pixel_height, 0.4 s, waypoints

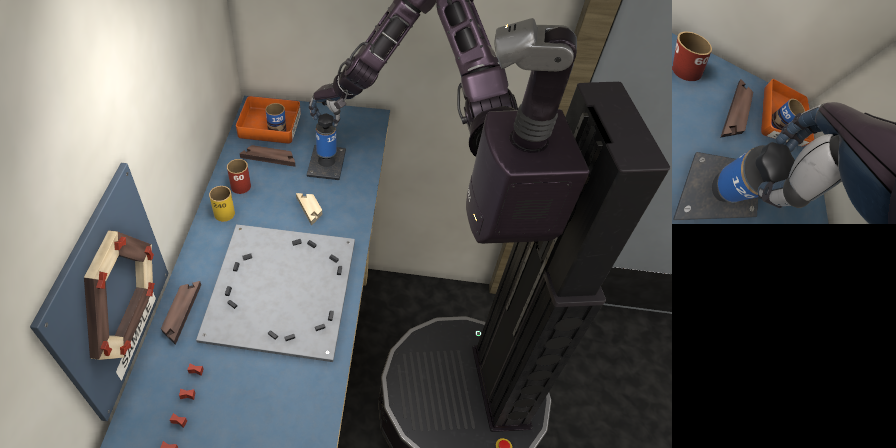R -30 1007 1196, 0 100 0, -82 0 58, 43, tips 13 12 104, 20 67 105, 6 67 106, -8 34 54, -18 33 47. Base. Camera 1165, 0 77 64, 100 0 0

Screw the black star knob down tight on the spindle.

R325118159500396501499t500500500i501500500m499500500r500500501l500500501 B500500500
